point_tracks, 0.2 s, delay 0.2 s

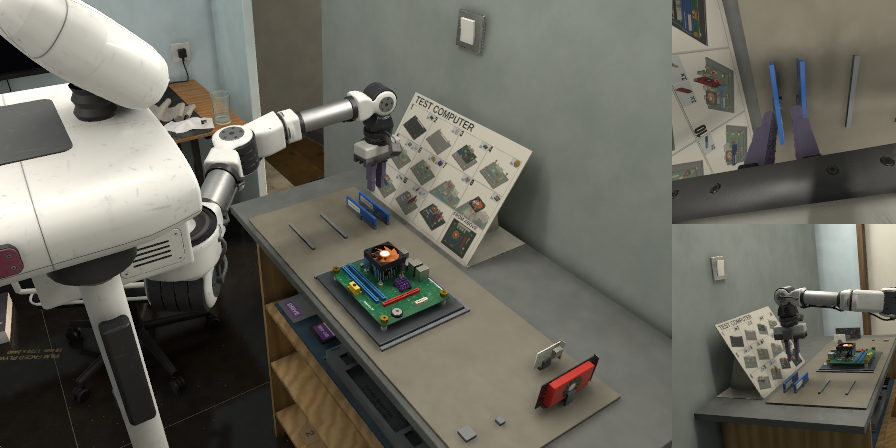R 100 -100 1458, 0 84 54, -78 33 -52, 18. Base. Camera 827, 0 -84 -55
0: (376.5, 139.5, 1.392)
1: (380.2, 180.9, 1.468)
2: (368.8, 185.5, 1.448)
base: (0.000, 0.000, 0.000)

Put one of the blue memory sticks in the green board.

0: (375.3, 150.6, 1.432)
1: (379.5, 190.5, 1.506)
2: (367.3, 194.4, 1.489)
